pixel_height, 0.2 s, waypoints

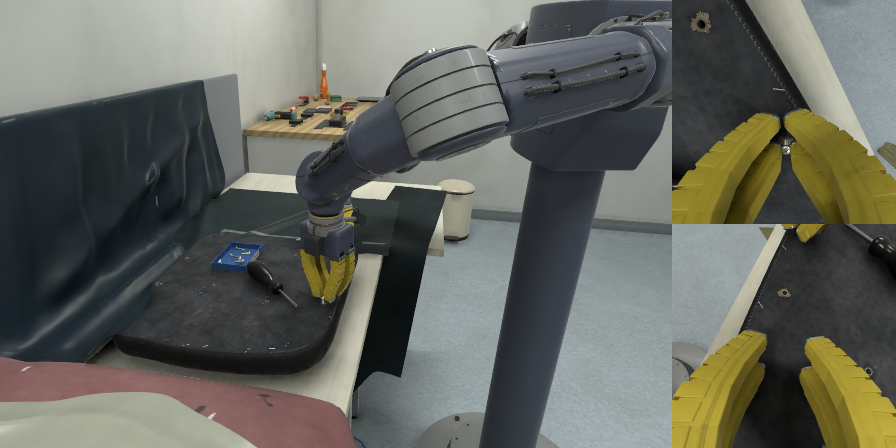R -3 468 954, 1 64 -77, -100 -2 -4, 31. L -10 475 765, 3 100 3, 80 0 -59, 3. Camera 563, 0 39 92, 100 -1 0

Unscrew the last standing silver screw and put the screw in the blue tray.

R332249089500500499499 L324294084501439500497
